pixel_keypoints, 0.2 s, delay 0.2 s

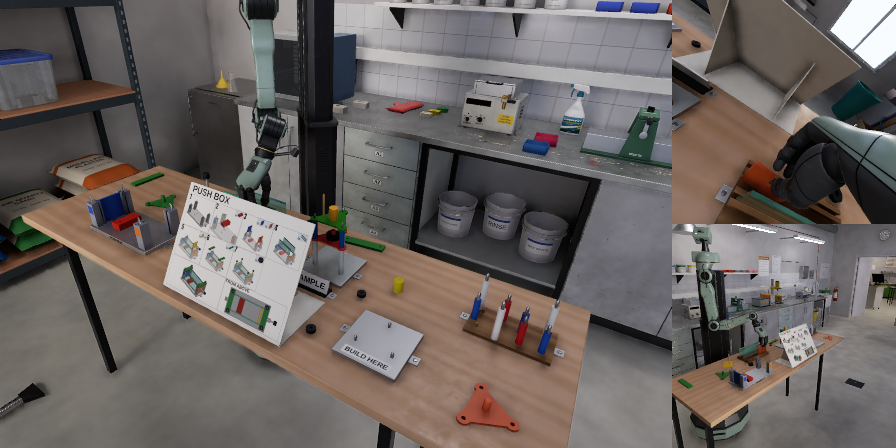R -247 -51 1365, 4 82 56, -62 47 -63, 10, tips 20 41 149, 31 71 150, 8 71 150, -13 49 79. Base. Camera 734, 2 -87 -49

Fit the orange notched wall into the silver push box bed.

R418428502428473504419481499t500500500i500500500m500500500r500500500 B500500500
